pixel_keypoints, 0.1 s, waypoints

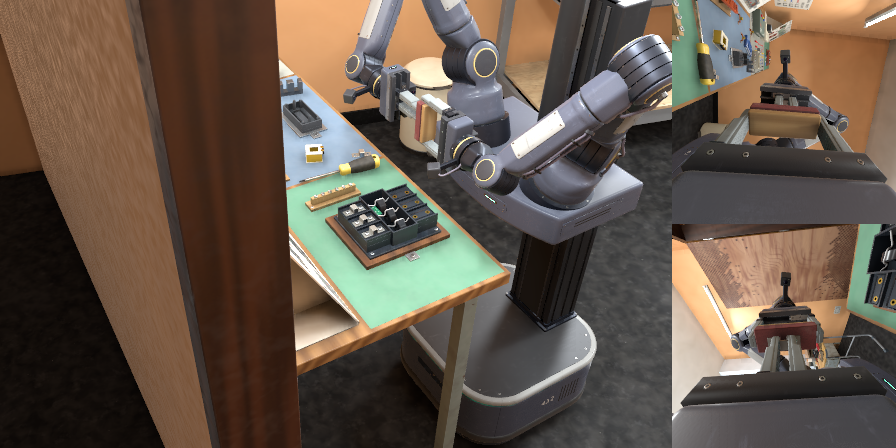R 176 -232 1557, 50 55 -67, 0 77 64, 11. L 188 -215 1541, -50 -55 67, -1 -77 -64, 89. Base. Camera 1915, 0 -77 -64

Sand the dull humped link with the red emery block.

R552295497584326499583338495 L623384500590311503586372498 B500501500
